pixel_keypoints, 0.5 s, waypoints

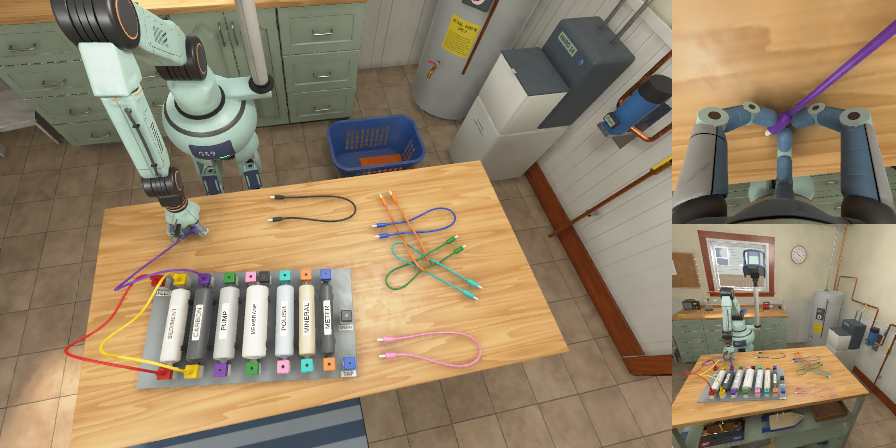R -451 20 1006, -8 49 87, -90 -42 15, 16, tips 0 -17 132, 14 9 131, -13 8 131. Base. Camera 937, 4 -44 -90

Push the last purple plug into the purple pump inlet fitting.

R345478500361509501355506499t500514491i486490490m510490492 B500500500
